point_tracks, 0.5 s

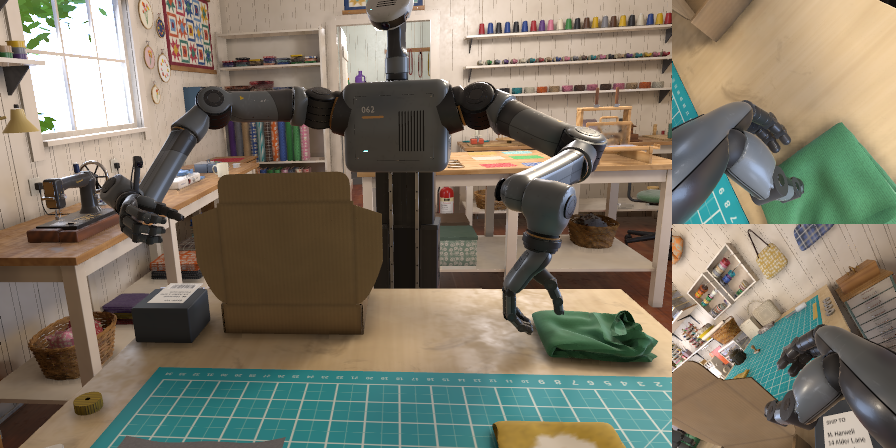R -343 -8 1053, 94 27 -21, -28 24 -93, 45, tips 17 16 124, 26 77 125, 6 78 124, -15 77 121. L 387 171 976, 49 86 11, 85 -45 -29, 46, tips 17 -15 124, 26 -78 125, 6 -78 125, -15 -78 121. Base. Camera 470, -4 -97 -24
0: (116.6, 203.7, 1.078)
1: (175.7, 215.6, 1.083)
2: (157.2, 223.2, 1.023)
3: (0.017, 0.016, 0.124)
4: (0.026, 0.077, 0.125)
5: (0.006, 0.078, 0.124)
6: (-0.015, 0.077, 0.121)
10: (511.1, 259.1, 0.962)
11: (556.9, 306.6, 0.966)
12: (523.4, 320.3, 0.985)
13: (0.017, -0.015, 0.124)
14: (0.026, -0.078, 0.125)
15: (0.006, -0.078, 0.125)
16: (-0.015, -0.078, 0.121)
base: (0.000, 0.000, 0.000)

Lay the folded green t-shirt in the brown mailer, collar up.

0: (116.6, 203.7, 1.078)
1: (175.7, 215.7, 1.083)
2: (157.2, 223.2, 1.023)
4: (0.027, 0.077, 0.125)
6: (-0.016, 0.077, 0.121)
10: (512.2, 261.6, 0.965)
11: (558.0, 308.8, 0.969)
12: (524.4, 322.6, 0.988)
14: (0.027, -0.078, 0.125)
16: (-0.016, -0.078, 0.121)
